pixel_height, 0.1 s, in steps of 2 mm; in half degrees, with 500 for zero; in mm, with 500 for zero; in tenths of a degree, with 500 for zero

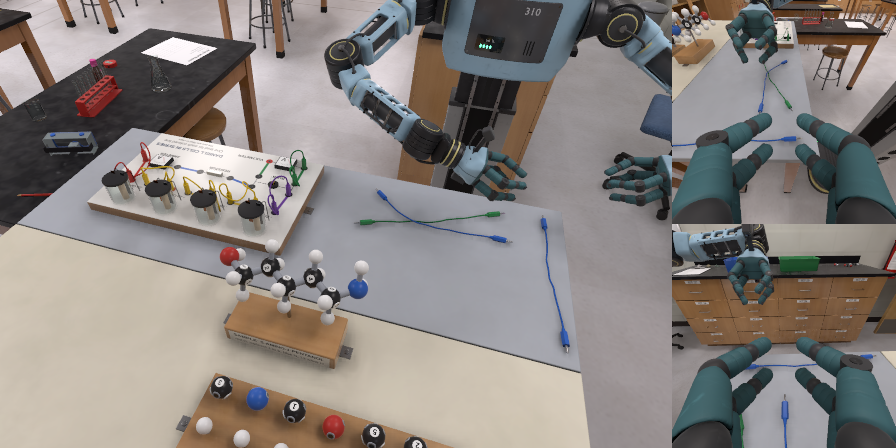R 392 564 696, 90 30 -30, -32 0 -95, 24, tips 19 -20 131, 19 20 131, -19 20 131, -19 -20 131. L 613 566 704, -85 47 25, 28 0 96, 24, tips 19 20 131, 19 -20 131, -19 -20 131, -19 20 131. Base. Camera 1585, 1 70 71, 100 -2 0

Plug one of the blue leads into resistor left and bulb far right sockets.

R511187506500500500499 L613183510500500500499t500500500i500500500m500499500r500500500 B500500500
